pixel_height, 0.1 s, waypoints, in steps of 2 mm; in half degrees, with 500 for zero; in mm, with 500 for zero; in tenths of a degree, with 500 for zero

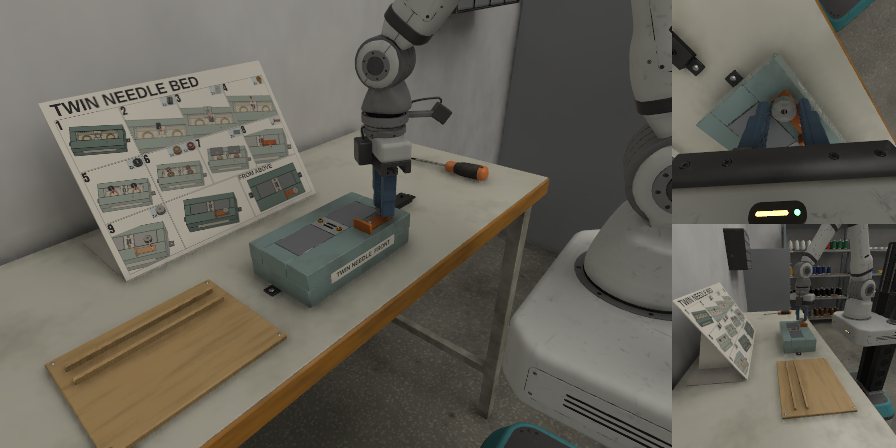R 65 341 670, 0 100 0, 22 0 -98, 31. Base. Camera 1229, -2 49 87, 100 4 0

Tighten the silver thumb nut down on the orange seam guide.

R383202444500439500500 B500500500
